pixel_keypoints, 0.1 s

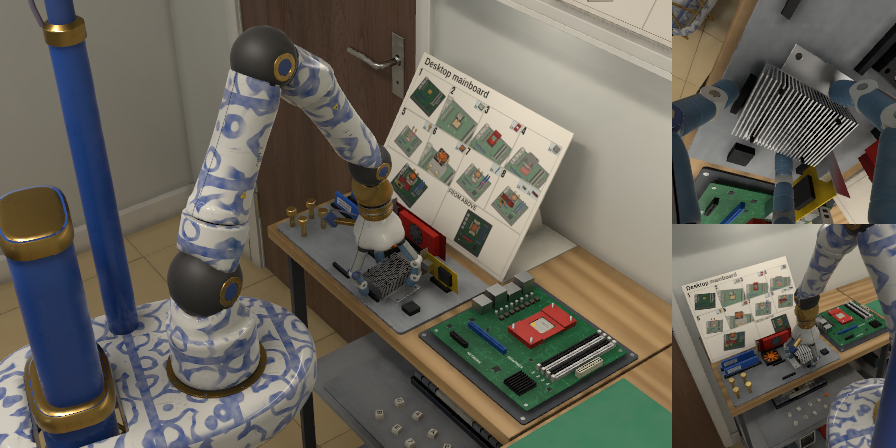R 89 93 1914, 13 77 62, 78 -47 42, 82, tips 0 -49 147, 42 24 146, -43 24 147. Base. Camera 1212, -4 -82 -57

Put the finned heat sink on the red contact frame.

R541499500527594501567555499t500503500i498499500m502499500
